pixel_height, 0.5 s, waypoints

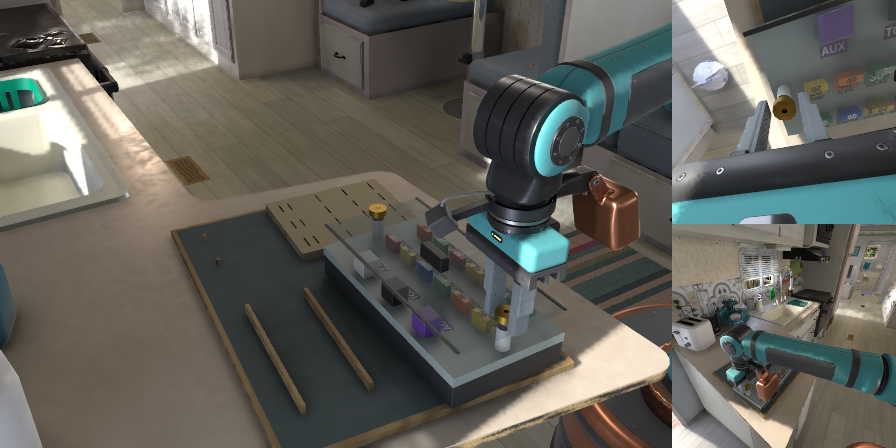R 176 501 635, 0 100 0, -42 0 91, 33. Camera 608, -1 51 86, 100 3 0

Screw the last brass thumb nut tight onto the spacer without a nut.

R505312107500524500467
